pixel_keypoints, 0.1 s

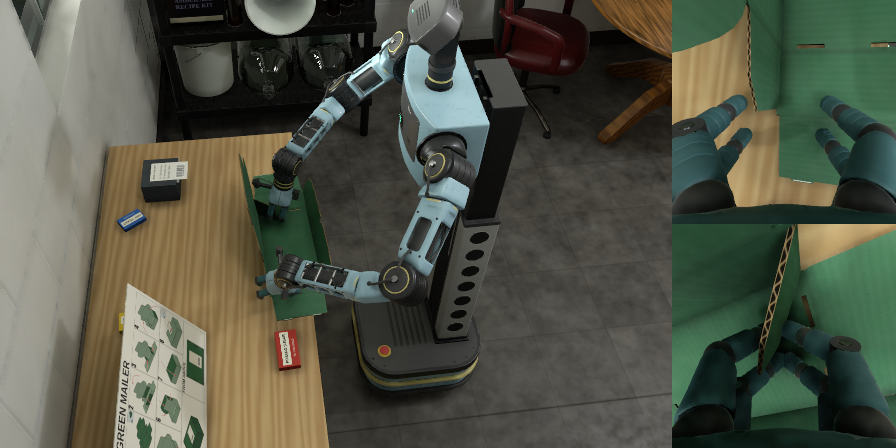R -181 -24 2085, -19 69 70, 15 -69 71, 0, tips 19 -9 129, 19 4 128, -19 5 130, -19 -5 130. L -168 179 1887, -26 28 92, 96 -6 29, 66, tips 18 41 131, 19 -41 131, -19 -41 131, -19 41 131. Base. Camera 2395, 1 -64 -77

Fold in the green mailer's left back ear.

R446448503440493503441487503t500517491i500477486m500473481r500528481 L451579504460584505427590505t500500500i500500499m500499499r500501500 B500500500
